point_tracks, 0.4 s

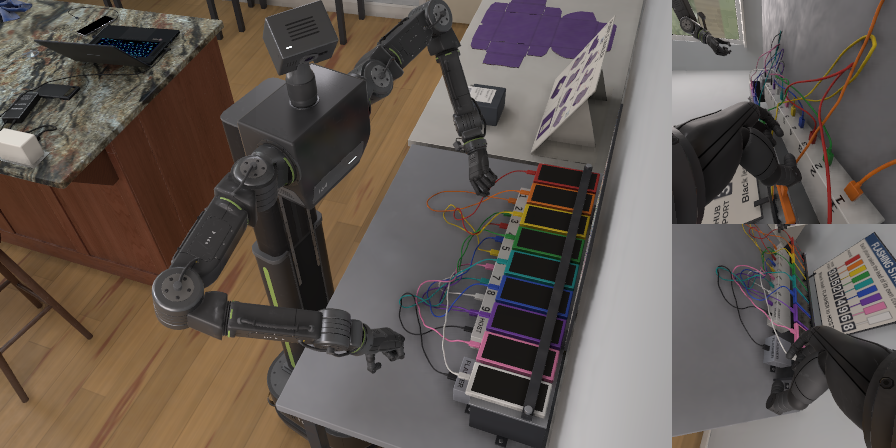R 110 289 1368, 27 81 53, 79 -50 36, 22, tips 13 16 90, 13 63 91, 5 37 62, -8 34 56, -18 33 50. L 432 -93 1802, 69 69 23, 47 -67 58, 17, tips 14 -19 90, 14 -60 92, 6 -37 63, -9 -34 56, -18 -33 50. Base. Camera 1370, -11 -69 -71
0: (373.9, 319.5, 1.305)
1: (379.8, 366.9, 1.361)
2: (395.0, 355.5, 1.376)
3: (0.013, 0.016, 0.090)
4: (0.013, 0.063, 0.091)
5: (0.005, 0.037, 0.062)
6: (-0.008, 0.034, 0.056)
7: (-0.018, 0.033, 0.050)
10: (463.6, 158.4, 1.774)
11: (493.7, 185.1, 1.813)
12: (489.2, 193.6, 1.791)
13: (0.014, -0.019, 0.090)
14: (0.014, -0.060, 0.092)
15: (0.006, -0.037, 0.063)
16: (-0.009, -0.034, 0.056)
17: (-0.018, -0.033, 0.050)
base: (0.000, 0.000, 0.000)

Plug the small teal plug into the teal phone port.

0: (372.9, 319.3, 1.304)
1: (378.4, 366.8, 1.360)
2: (393.8, 355.5, 1.375)
3: (0.013, 0.015, 0.090)
4: (0.013, 0.064, 0.091)
7: (-0.018, 0.033, 0.049)
10: (464.2, 158.2, 1.775)
11: (494.2, 185.2, 1.813)
12: (489.5, 193.7, 1.792)
13: (0.014, -0.019, 0.091)
15: (0.006, -0.037, 0.062)
16: (-0.009, -0.033, 0.056)
17: (-0.017, -0.033, 0.050)
